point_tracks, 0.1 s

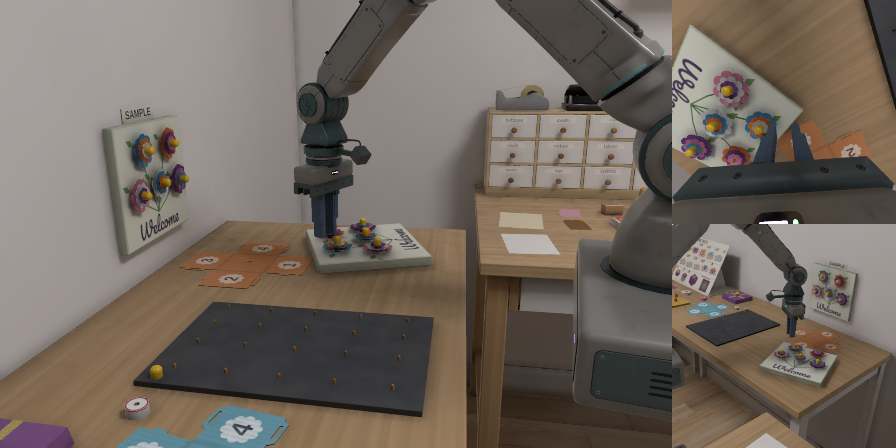R -19 9 1027, 2 96 29, -62 24 -75, 21. Base. Camera 1175, -2 -96 -28
0: (322.9, 162.4, 0.993)
1: (331.5, 225.2, 1.043)
2: (317.2, 230.6, 1.012)
base: (0.000, 0.000, 0.000)

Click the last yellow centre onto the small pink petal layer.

0: (306.6, 165.8, 0.944)
1: (316.4, 231.5, 0.994)
2: (300.9, 237.4, 0.964)
